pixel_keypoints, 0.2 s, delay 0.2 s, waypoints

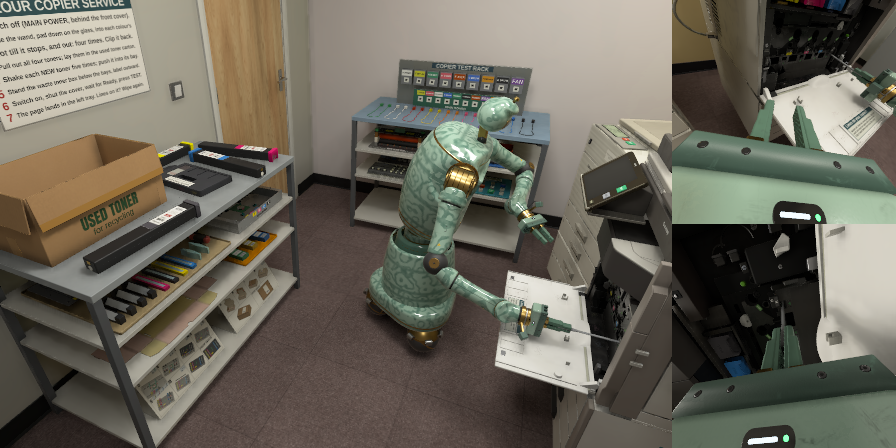R 791 357 1430, 91 22 -34, -2 86 52, 4. L 897 69 1771, 42 73 -55, -90 22 -39, 28. Base. Camera 1629, 0 -86 -50

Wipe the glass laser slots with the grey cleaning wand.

R679632510715647513714651509 L690492500 B500500500
